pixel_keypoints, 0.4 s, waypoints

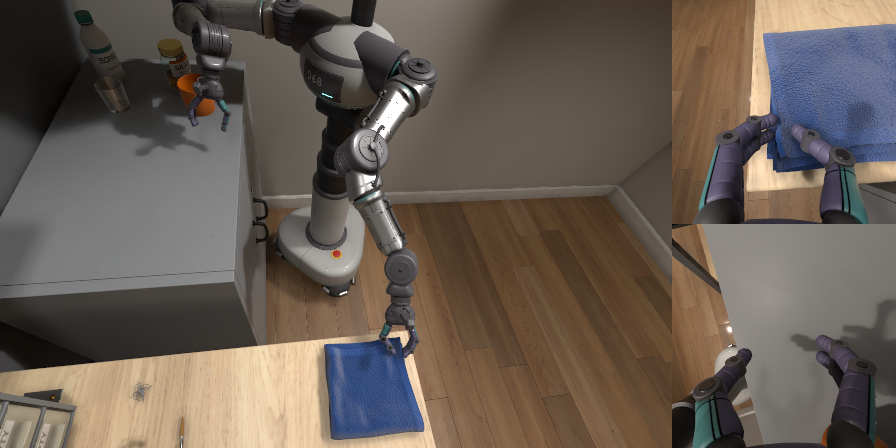R -290 -229 742, -20 87 45, -98 -17 -10, 53, tips 0 -33 96, 8 31 97, -8 32 97. L 123 249 636, 0 99 14, -100 0 0, 11, tips 0 11 95, 8 -11 96, -8 -12 96. Camera 1480, 10 -56 -82

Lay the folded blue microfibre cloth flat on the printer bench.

R374265500391355500355345500t500499500i500500500m500500500 L566600501551687501577687501t500511501i500489501m500490501
